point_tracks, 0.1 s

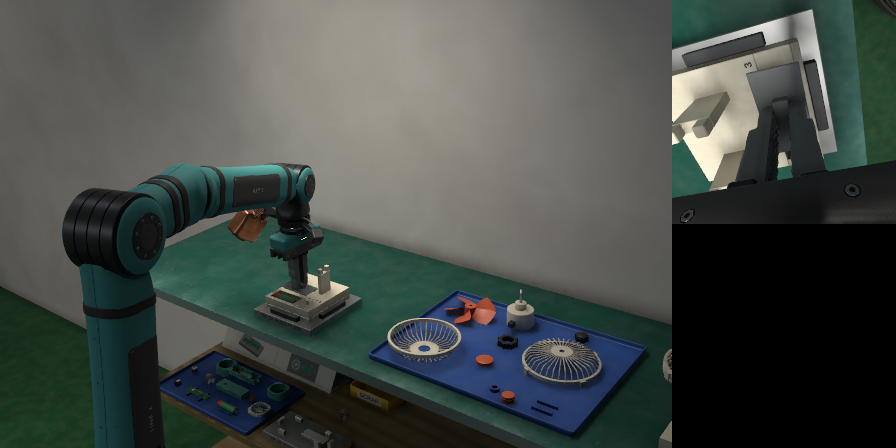R -80 124 1730, 6 93 37, -66 31 -68, 11. Camera 863, -5 -92 -38
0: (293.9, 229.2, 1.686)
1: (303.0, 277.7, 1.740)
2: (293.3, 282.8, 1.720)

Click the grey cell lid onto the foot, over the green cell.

0: (280.4, 229.2, 1.714)
1: (287.7, 277.7, 1.765)
2: (281.5, 281.0, 1.751)
